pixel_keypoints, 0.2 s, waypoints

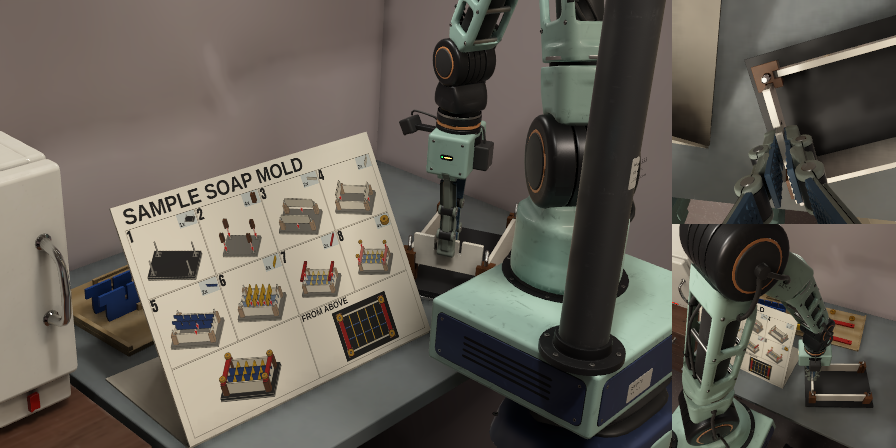R 168 26 1577, -3 90 43, 38 -38 84, 5. Base. Camera 796, 3 -90 -43

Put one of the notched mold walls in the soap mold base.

R617420502608534503612526500 B500500500
